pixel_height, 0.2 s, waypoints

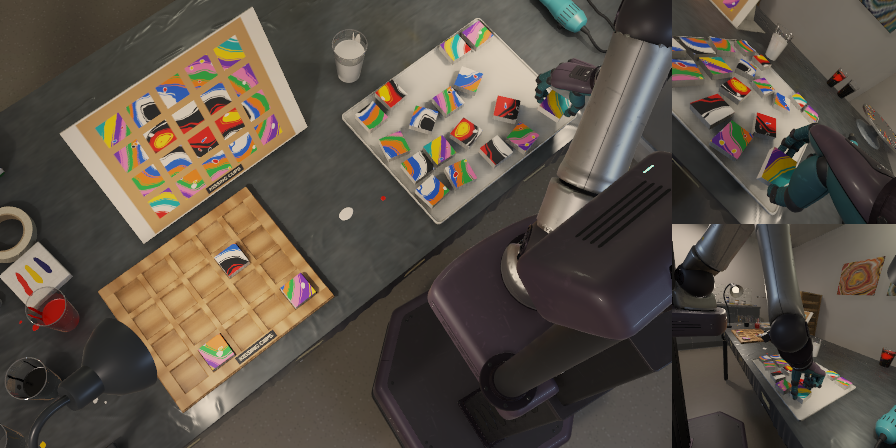R 454 1390 761, 0 100 0, -78 0 62, 45, tips 15 16 124, 24 76 125, 6 76 125, -10 40 60, -21 39 54. Base. Camera 1448, 0 94 34, 100 0 0

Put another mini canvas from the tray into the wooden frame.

R512114073500477500486t501516497i499492499m500493498r500501497l500501498 B500500500
